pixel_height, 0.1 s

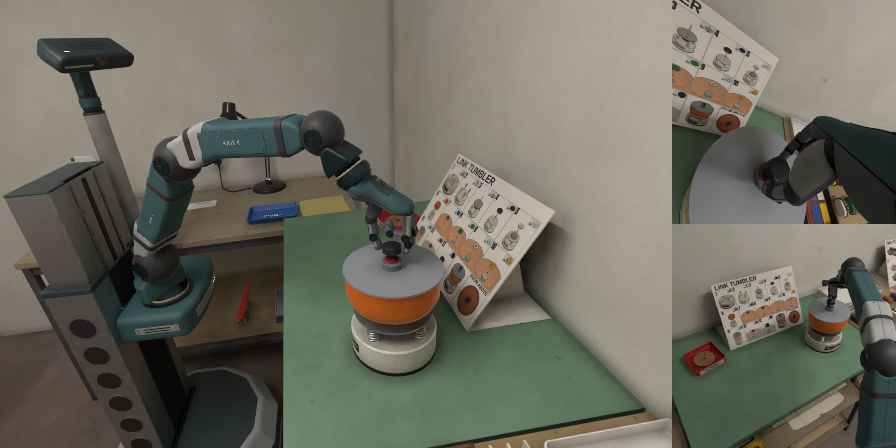R 76 338 583, 0 100 0, 91 0 -41, 22, tips 17 20 124, 14 71 125, 7 44 70. Camera 575, -4 44 90, 100 8 0

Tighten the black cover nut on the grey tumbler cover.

R391245237500500500501t488500500i511500500m500500500
